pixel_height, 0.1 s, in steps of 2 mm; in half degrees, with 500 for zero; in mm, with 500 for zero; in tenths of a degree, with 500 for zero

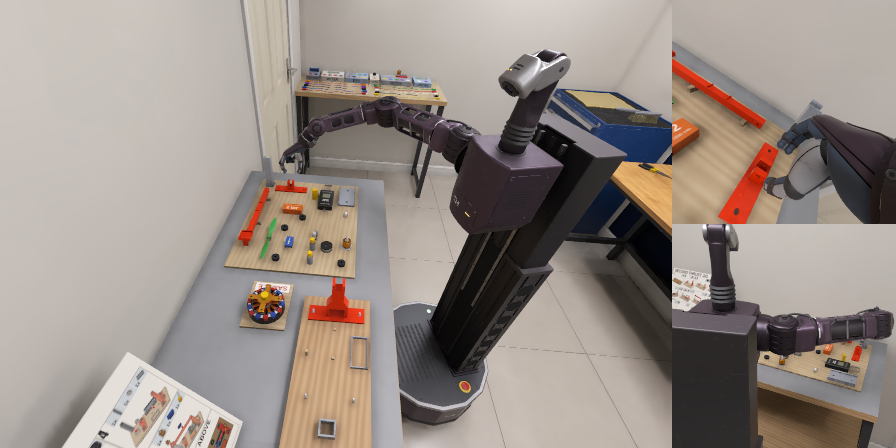R -148 669 1064, -1 98 -22, -100 0 7, 40, tips 13 13 104, 20 65 106, 5 66 106, -8 34 55, -18 32 50. Base. Camera 1614, 3 66 75, 100 -4 0

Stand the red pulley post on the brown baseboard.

R291170473501500500499t500499500i500500500m500499500r500499499l500500499 B500498500
